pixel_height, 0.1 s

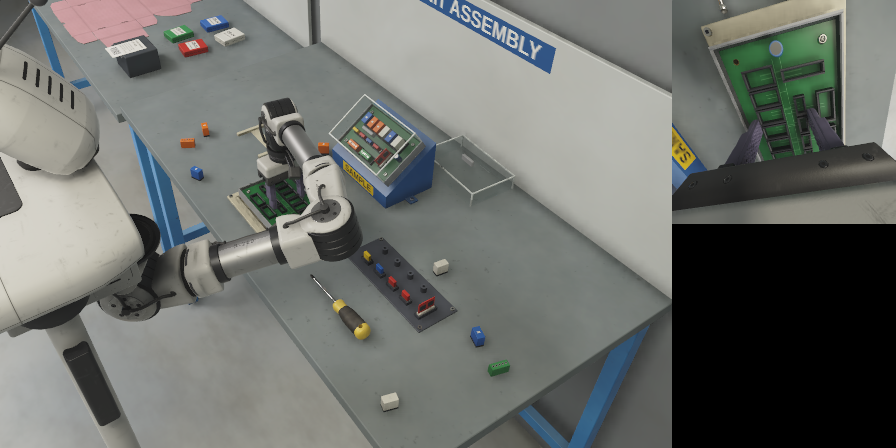R -126 995 1170, 0 100 0, -84 0 -55, 63. Base. Camera 1044, -1 68 74, 100 1 0

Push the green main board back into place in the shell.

R286197047500500500490 B500500500
